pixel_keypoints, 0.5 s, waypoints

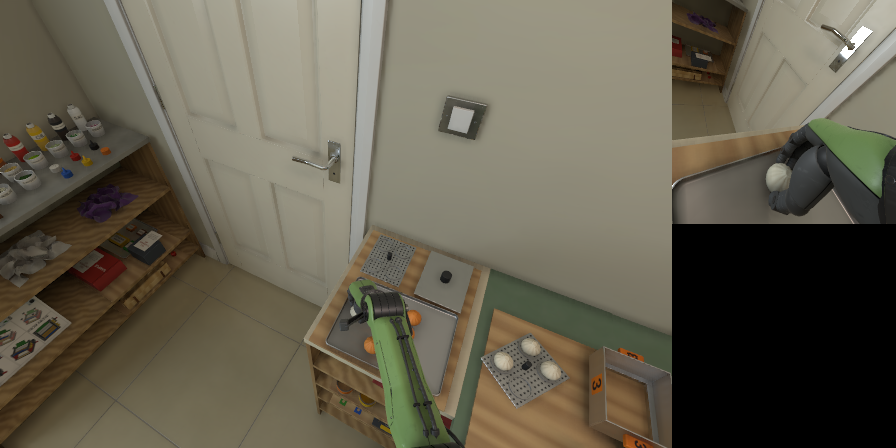R 58 227 858, 0 67 74, -21 -73 65, 35, tips 15 22 124, 24 71 125, 6 72 125, -10 41 61. Base. Camera 822, 0 -67 -74

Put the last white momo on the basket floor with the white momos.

R539585441535633454532612444t500505499i500497500m500498500r500500500 B500500500
